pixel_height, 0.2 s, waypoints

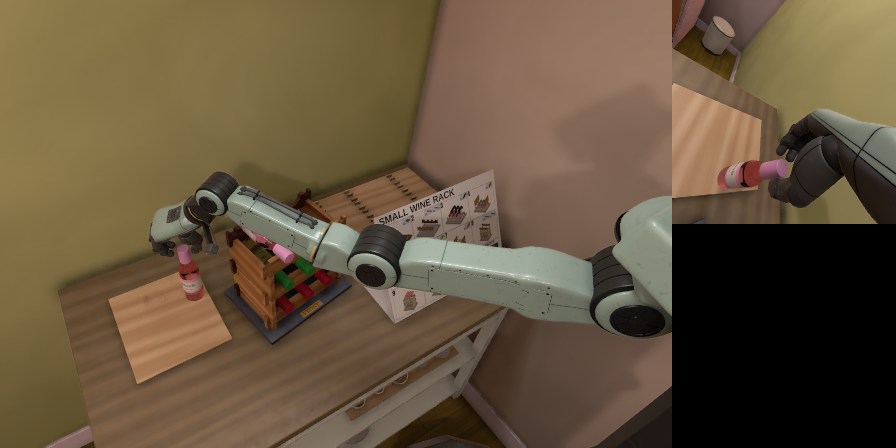R -327 814 730, -1 95 31, -100 0 -2, 38, tips 20 28 148, 31 84 150, 8 85 150, -13 48 80. Base. Camera 1012, 4 70 72, 100 -6 0

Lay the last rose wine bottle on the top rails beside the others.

R182251185500500500501t500500500m500500500r500500500 B500500500
